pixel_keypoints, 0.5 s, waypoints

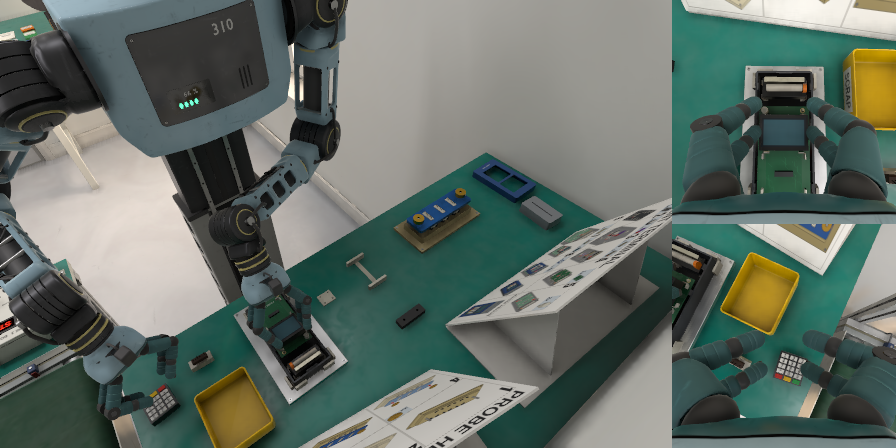R -282 271 649, 53 74 41, -48 67 -57, 32, tips 19 -24 109, 19 24 109, -19 25 109, -19 -25 109. L -89 197 747, 39 88 26, -81 46 -37, 46, tips 19 31 131, 19 -31 131, -19 -34 131, -19 34 131. Base. Camera 741, -6 -68 -73

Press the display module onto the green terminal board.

R271679502339724502314771498t500500500i500500500m500500500r500500500 L425580515437676513469645515t500500500i500500500m500538487r500461487 B501500500
